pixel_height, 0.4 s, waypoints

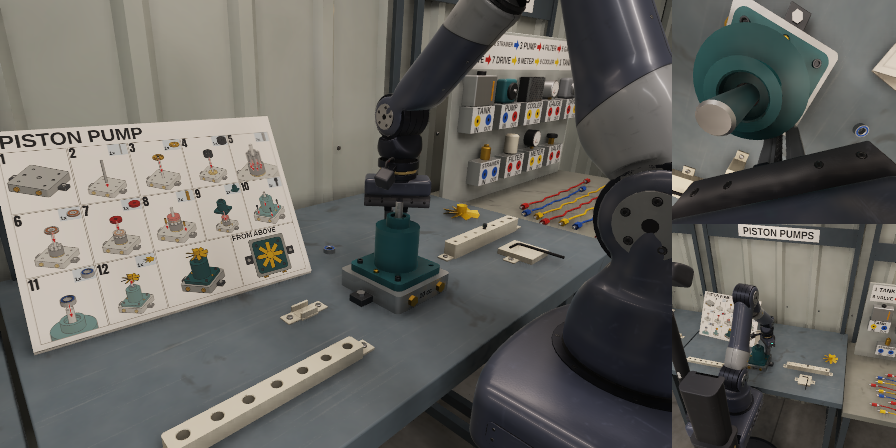R 108 296 719, 0 100 0, -100 0 9, 8. Base. Camera 352, 0 34 94, 100 -1 0

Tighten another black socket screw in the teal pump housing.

R395241057500588500492 B500500500
